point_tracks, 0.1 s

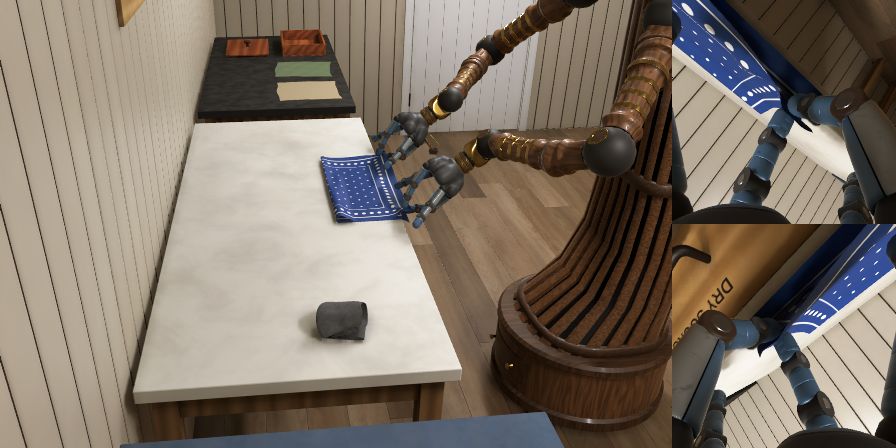R 147 -240 2264, -79 58 21, -60 -67 -43, 0, tips 0 -19 178, 119 0 175, 0 -1 178, -119 0 175. L 197 -58 1924, -79 57 21, 60 67 43, 0, tips 0 19 179, 119 0 175, 0 1 178, -129 0 171. Base. Camera 1689, 0 -88 -47
0: (408.8, 128.9, 2.239)
1: (381.1, 153.0, 2.269)
2: (377.6, 148.6, 2.260)
3: (0.000, -0.019, 0.178)
4: (0.119, 0.000, 0.175)
5: (0.000, -0.001, 0.178)
6: (-0.119, 0.000, 0.175)
10: (440.2, 177.5, 1.898)
11: (407.0, 204.9, 1.928)
12: (403.1, 200.0, 1.919)
13: (0.000, 0.019, 0.179)
14: (0.119, 0.000, 0.175)
15: (0.000, 0.001, 0.178)
16: (-0.129, 0.000, 0.171)
base: (0.000, 0.000, 0.000)

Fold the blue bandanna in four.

0: (408.8, 129.0, 2.239)
1: (383.5, 156.0, 2.275)
2: (375.2, 145.6, 2.254)
3: (0.000, -0.025, 0.178)
4: (0.139, 0.000, 0.163)
5: (0.000, 0.025, 0.180)
6: (-0.143, 0.000, 0.160)
10: (440.2, 177.5, 1.898)
11: (409.5, 208.0, 1.934)
12: (400.5, 196.9, 1.914)
13: (0.000, 0.025, 0.179)
14: (0.142, 0.000, 0.161)
15: (0.000, -0.025, 0.179)
16: (-0.146, 0.000, 0.157)
